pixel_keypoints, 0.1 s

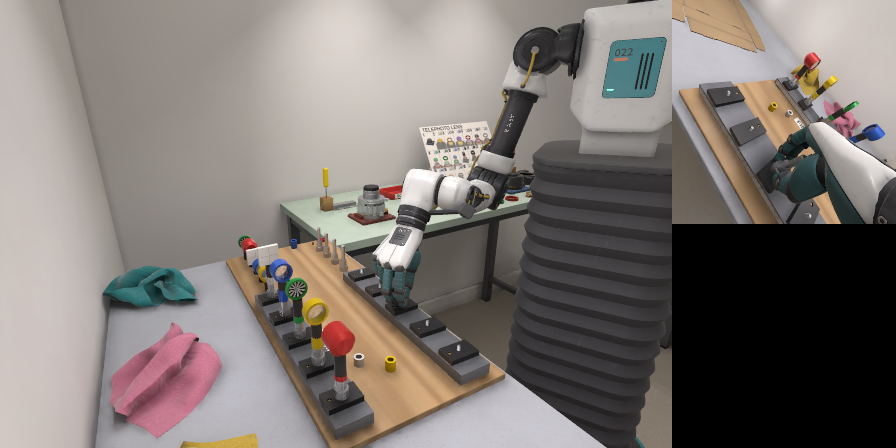R 130 144 765, 4 94 33, -63 28 -73, 14, tips 14 31 124, 24 60 125, 6 60 125, -10 41 57, -22 41 52. Base. Camera 459, -4 -94 -34

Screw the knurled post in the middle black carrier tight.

R565524499569605489560609512t503513496i498492497m500494497r500500499l500500499 B500500500
